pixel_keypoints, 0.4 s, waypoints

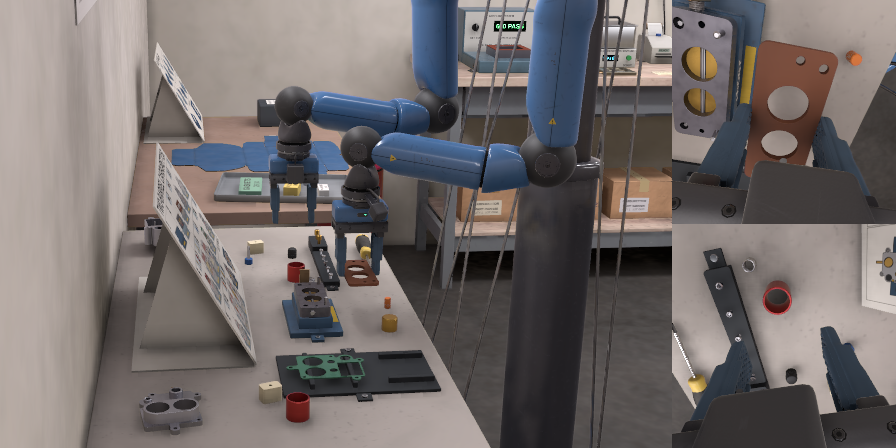R -86 -16 2117, -2 96 29, -99 2 -13, 61. L 40 79 1922, -2 95 30, 99 -3 16, 53. Base. Camera 746, 2 -95 -30

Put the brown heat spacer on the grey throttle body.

R457400500 L504469499520563498485564500 B500500500
